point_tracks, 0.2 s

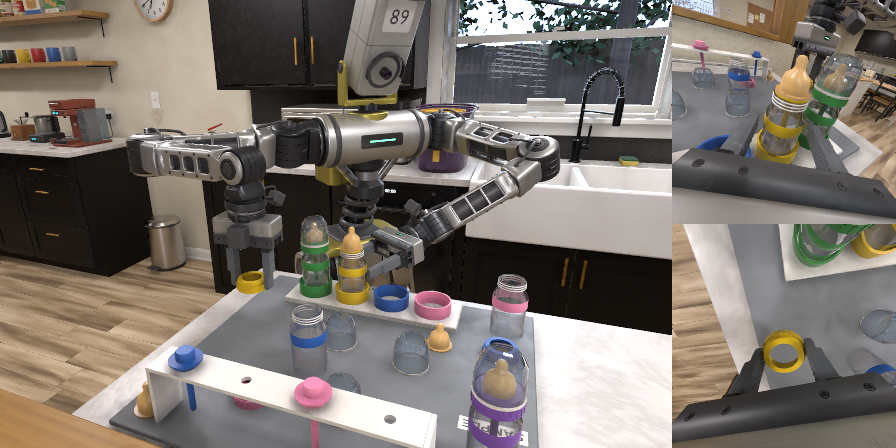R -152 101 795, 2 95 32, 96 8 -28, 54. L 49 82 874, -81 36 -46, -56 -26 78, 68. Base. Camera 450, -2 -94 -33
0: (246.0, 215.5, 0.756)
1: (233.1, 276.2, 0.805)
2: (270.1, 280.9, 0.785)
10: (404.2, 241.1, 0.930)
11: (346.9, 256.8, 0.908)
12: (373.8, 271.7, 0.840)
base: (0.000, 0.000, 0.000)

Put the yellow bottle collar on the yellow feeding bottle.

0: (259.5, 184.0, 0.747)
1: (245.8, 248.8, 0.790)
2: (283.2, 249.5, 0.784)
10: (395.0, 246.0, 0.917)
11: (336.8, 262.2, 0.896)
12: (363.4, 277.7, 0.827)
